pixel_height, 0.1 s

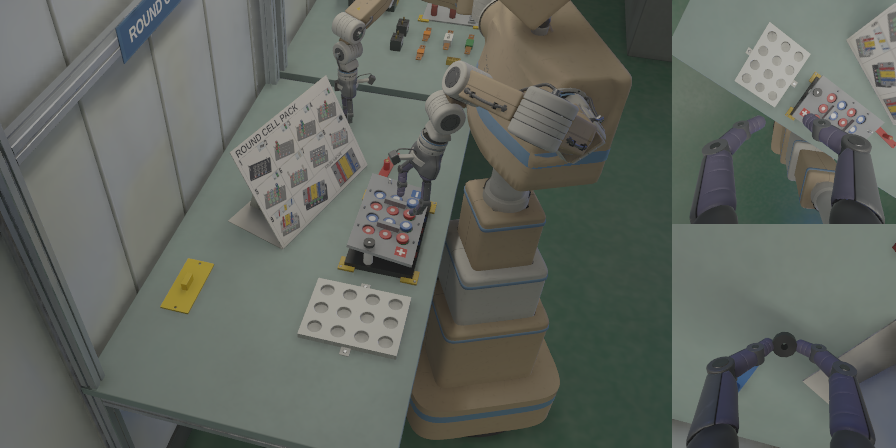R 40 1309 1789, 1 100 0, 19 0 -98, 22, tips 0 -19 145, 0 20 146. L 159 1035 1109, -24 97 -3, -36 -6 93, 43, tips 0 30 146, 0 -30 146. Base. Camera 1369, 0 71 71, 100 0 0

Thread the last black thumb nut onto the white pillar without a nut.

R336110064500465501485t500515494i500477491 L407200334500500500499t500500499i500500500 B500500500
